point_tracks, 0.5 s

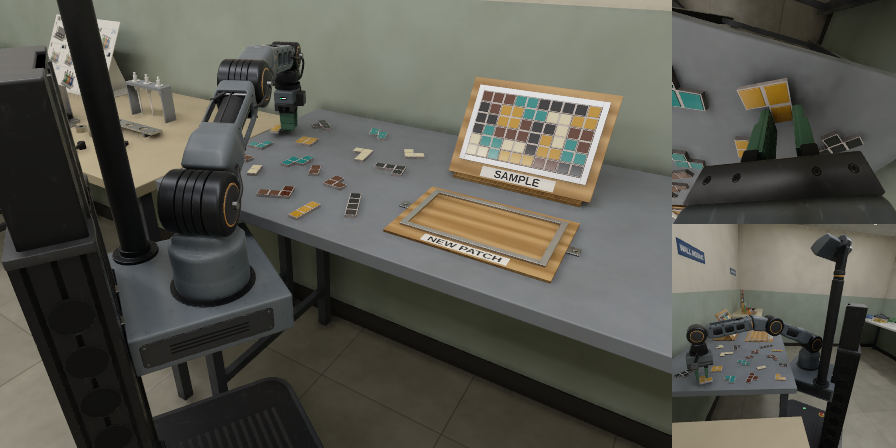R -133 -285 1451, 0 87 50, 16 -49 85, 23. Base. Camera 500, -1 -87 -50
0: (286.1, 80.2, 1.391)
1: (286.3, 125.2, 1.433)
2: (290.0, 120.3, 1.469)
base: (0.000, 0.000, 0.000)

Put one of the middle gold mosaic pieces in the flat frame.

0: (309.4, 75.2, 1.311)
1: (311.2, 121.7, 1.362)
2: (310.0, 119.3, 1.380)
